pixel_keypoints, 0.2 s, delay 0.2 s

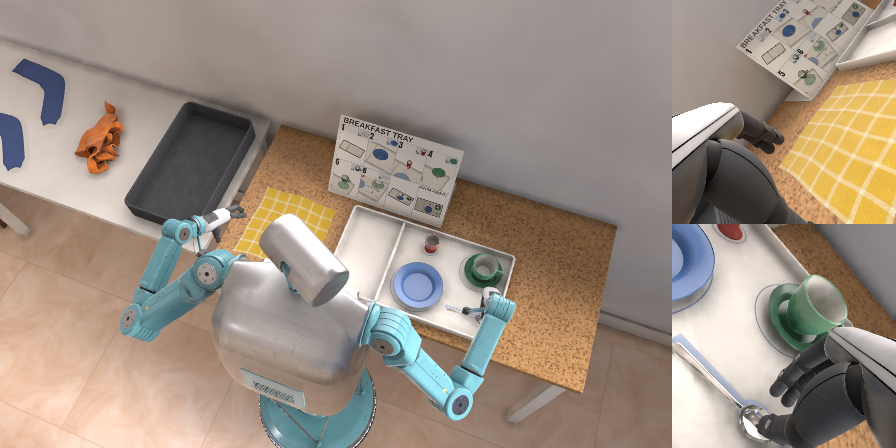R 463 273 1858, -2 62 78, 27 -75 60, 20, tips 15 29 125, 21 64 126, 4 64 125. L -344 10 1936, 22 28 93, -68 73 -5, 96, tips 15 12 123, 21 -106 124, 4 -106 125. Base. Camera 1847, -4 -45 -89

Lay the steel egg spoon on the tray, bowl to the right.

R651593493642632494644616494t500500500i500500500m500500500 B500500500
